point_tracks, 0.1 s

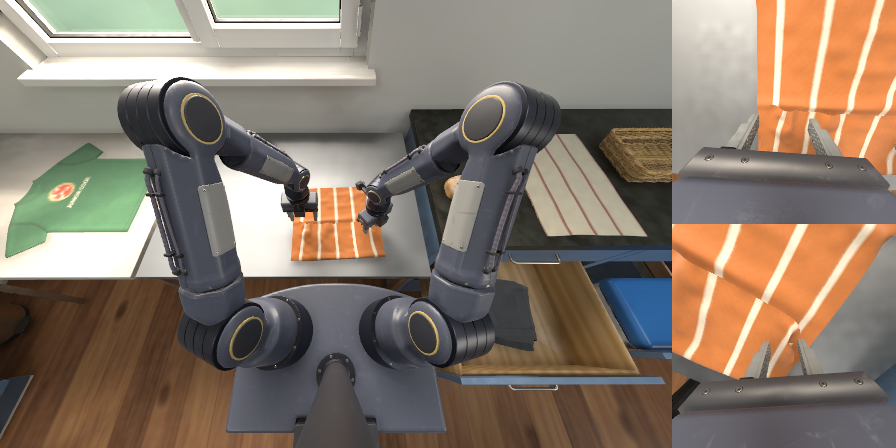R 124 9 801, 0 47 88, 79 -54 29, 39. L -113 -24 791, 0 47 88, 100 -2 1, 71. Base. Head 0 62. Camera 1101, 0 -47 -88
0: (375.1, 207.8, 0.695)
1: (363.6, 230.2, 0.792)
2: (375.9, 221.1, 0.809)
10: (298.0, 196.9, 0.685)
11: (315.7, 216.0, 0.792)
12: (290.0, 216.5, 0.790)
base: (0.000, 0.000, 0.000)
head: (-0.001, 1.083)

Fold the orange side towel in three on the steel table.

0: (373.2, 209.0, 0.693)
1: (362.3, 231.1, 0.791)
2: (374.0, 222.4, 0.807)
10: (297.3, 189.4, 0.689)
11: (313.2, 209.3, 0.796)
12: (291.3, 209.9, 0.794)
head: (-0.002, 1.083)
